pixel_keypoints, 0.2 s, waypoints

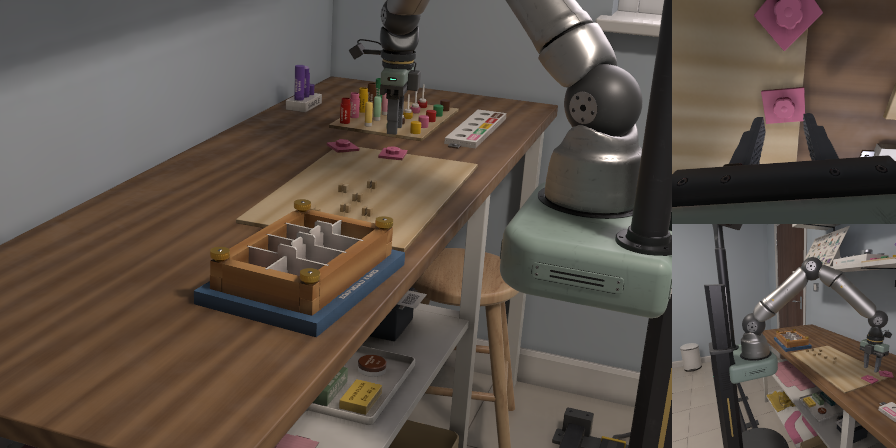R 119 -201 2129, -3 94 35, 24 -33 91, 42. Base. Camera 639, 4 -93 -36

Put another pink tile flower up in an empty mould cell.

R560271501554364501560352501 B500500500
